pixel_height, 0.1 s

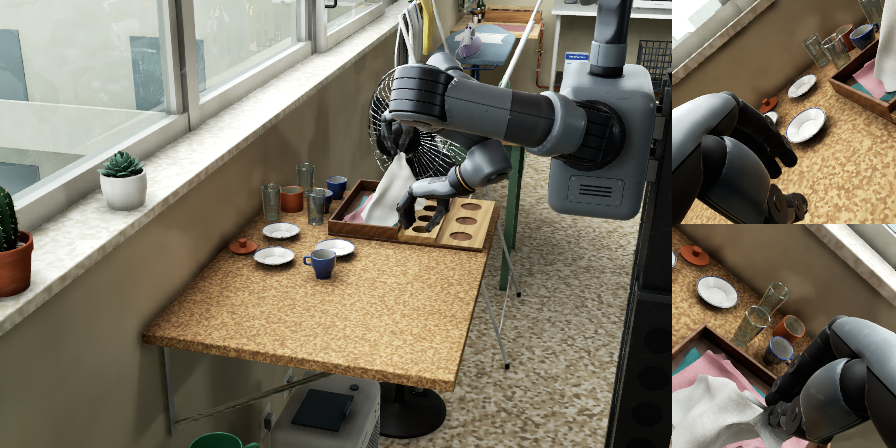R 149 603 1909, 0 100 -3, -97 1 23, 0, tips 14 38 124, 24 50 125, 6 50 126, -13 48 121. L 181 670 1603, -20 97 15, 88 24 -40, 24, tips 17 -26 123, 25 -67 124, 6 -67 124, -14 -66 121. Base. Camera 794, 0 39 92, 100 0 0

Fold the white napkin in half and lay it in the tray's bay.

R395148189500500500500t507534483i498480490m500487492r500500500 L419221124500500500501t500500500i500500500m500500500r500500500 B500500500
